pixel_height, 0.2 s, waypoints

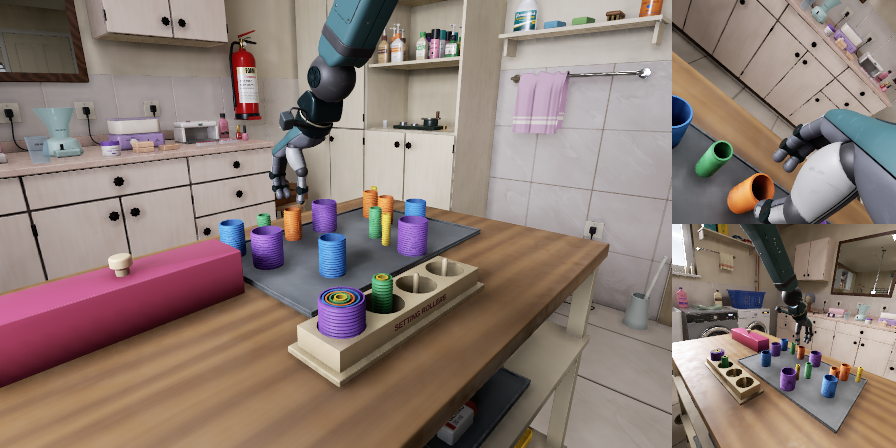R -89 177 751, 0 100 0, -63 0 78, 43, tips 15 18 124, 24 76 125, 6 75 126. Camera 274, -1 30 95, 100 2 0

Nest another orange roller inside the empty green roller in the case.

R291200082500500500501t500500500i500500500m500500500
